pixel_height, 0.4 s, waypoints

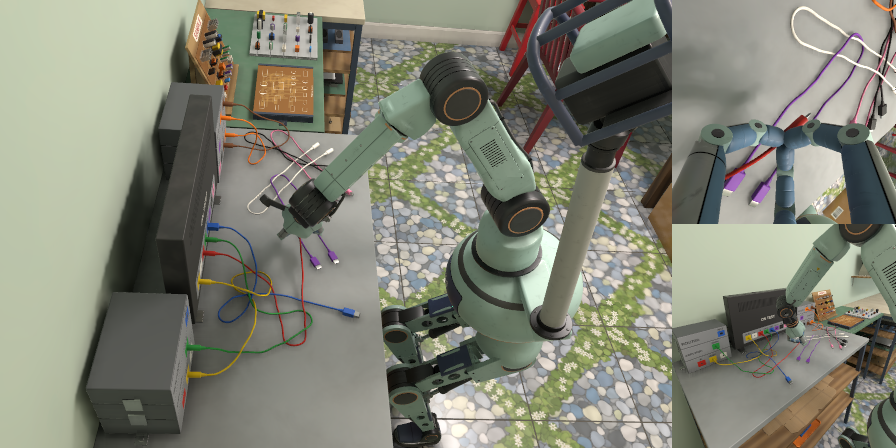R 3 1064 983, -12 85 52, 74 -28 62, 2, tips 0 -8 133, 7 4 130, -9 7 133. Base. Camera 1123, 7 73 68, 100 -9 0

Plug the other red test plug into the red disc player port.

R297230075501485501498t500506496i496498498m507494495 B500500500
